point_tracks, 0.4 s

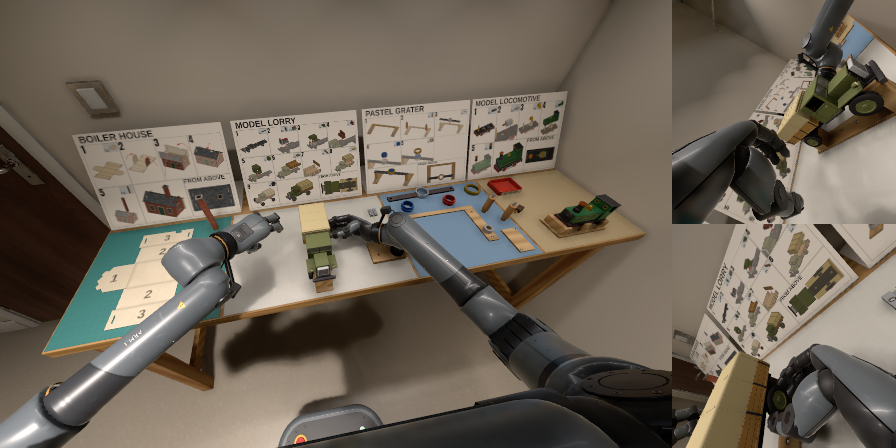R -23 19 738, -96 25 -11, -22 -43 88, 31, tips 16 19 124, 25 68 124, 6 65 124, -14 42 57. L -186 34 644, 0 14 99, -69 72 -10, 51, tips 17 -13 124, 27 -81 125, 6 -80 124, -13 -40 66. Base. Camera 609, 0 -67 -74
0: (364.4, 219.5, 0.751)
1: (329.2, 233.1, 0.715)
2: (326.1, 225.6, 0.760)
3: (0.016, 0.019, 0.124)
4: (0.025, 0.068, 0.124)
5: (0.006, 0.065, 0.124)
6: (-0.014, 0.042, 0.057)
10: (250.4, 230.8, 0.526)
11: (256.3, 245.2, 0.641)
12: (275.3, 226.0, 0.648)
13: (0.017, -0.013, 0.124)
14: (0.027, -0.081, 0.125)
15: (0.006, -0.080, 0.124)
16: (-0.013, -0.040, 0.066)
base: (0.000, 0.000, 0.000)

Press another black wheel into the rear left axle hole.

0: (365.5, 219.3, 0.752)
1: (329.4, 230.5, 0.730)
2: (328.1, 227.6, 0.747)
3: (0.019, 0.043, 0.118)
4: (0.024, 0.055, 0.121)
5: (0.006, 0.055, 0.120)
6: (-0.014, 0.043, 0.056)
10: (251.2, 230.9, 0.526)
11: (256.9, 245.2, 0.641)
12: (276.1, 226.0, 0.648)
15: (0.006, -0.081, 0.124)
16: (-0.013, -0.040, 0.067)
base: (0.000, 0.000, -0.004)
